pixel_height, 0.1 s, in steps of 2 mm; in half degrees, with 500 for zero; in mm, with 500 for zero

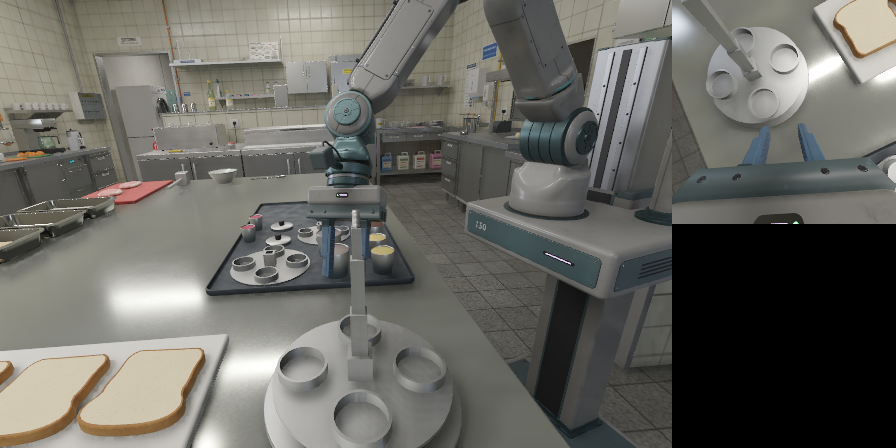R 2 222 426, -9 91 -40, -94 5 33, 39. Camera 1170, -2 33 94, 100 5 0

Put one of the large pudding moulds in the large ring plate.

R339251476515513494500
